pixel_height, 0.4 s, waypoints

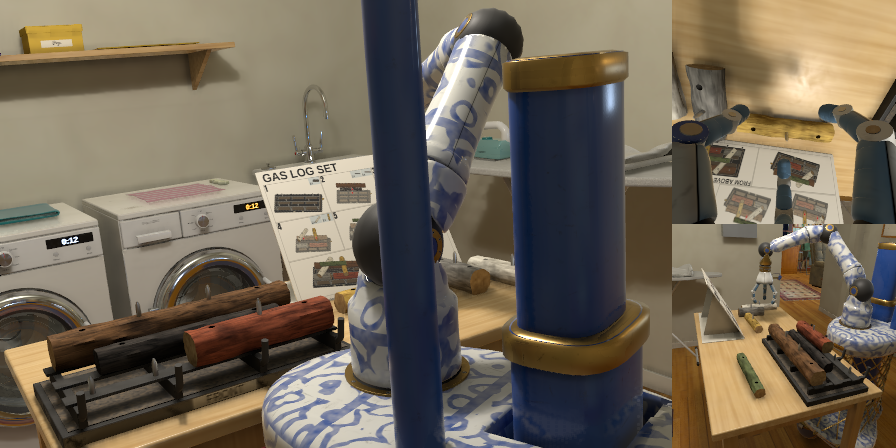R 108 317 1362, -3 100 1, -98 -2 -19, 87, tips 0 -52 146, 45 26 146, -45 26 147. Base. Camera 452, -2 20 98, 100 9 0

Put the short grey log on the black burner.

R448232116500460497499t500500500i500501500m499500500 B500500500
